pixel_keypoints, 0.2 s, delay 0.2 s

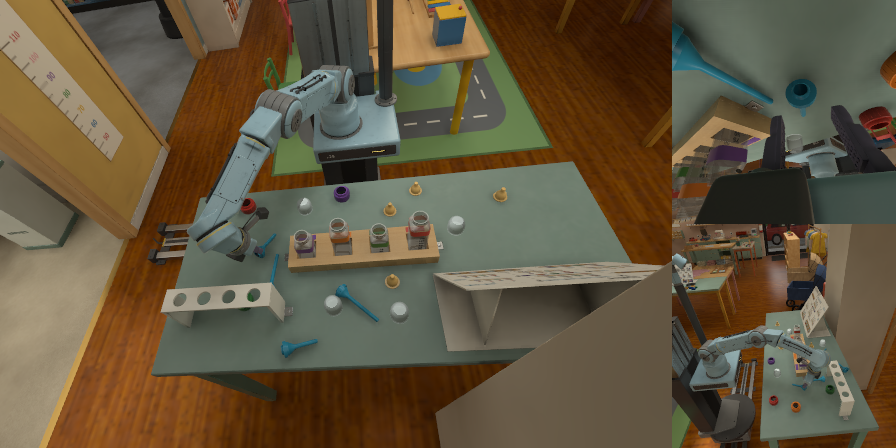R -213 70 883, 28 28 92, -87 -34 37, 47. Base. Camera 806, -13 -55 -82

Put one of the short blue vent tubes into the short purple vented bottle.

R399523514
